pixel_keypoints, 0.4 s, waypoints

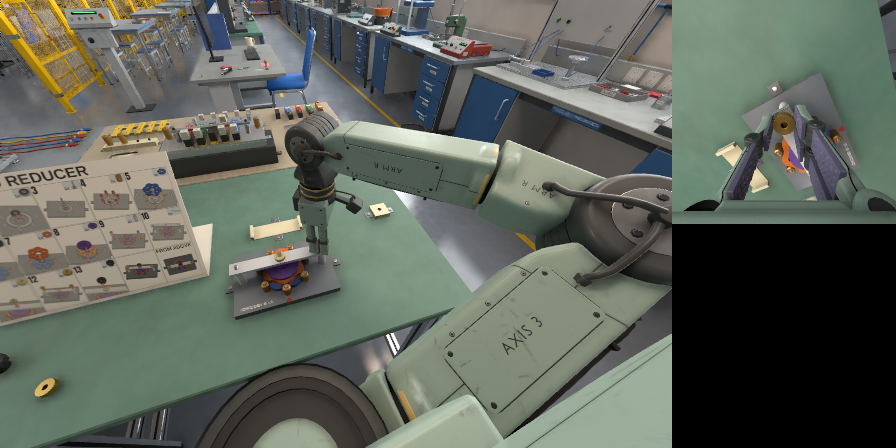R -34 40 547, 0 69 72, -22 71 -67, 26. Base. Camera 521, 0 -69 -72

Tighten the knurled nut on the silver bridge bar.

R481465500487511506481539493 B500500500
